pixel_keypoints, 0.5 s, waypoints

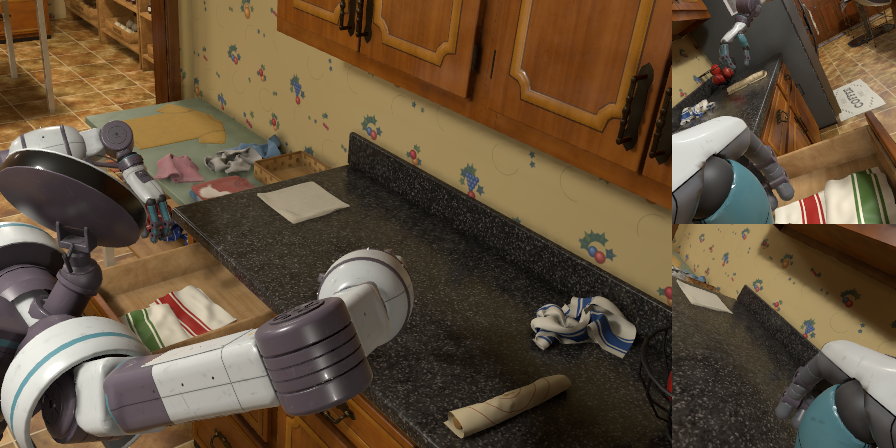R 98 164 1603, 5 70 71, 32 -69 65, 40, tips 21 28 153, 30 88 155, 6 88 155. L -468 23 1983, 3 94 34, -79 -19 58, 24, tips 21 -36 153, 30 -81 154, 6 -80 154. Base. Camera 1957, 6 -88 -47

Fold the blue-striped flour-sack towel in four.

R549558500546631502553602499t500501500i500500500m500500500 L328412496323481490337485493t500500500i499500500m500500500
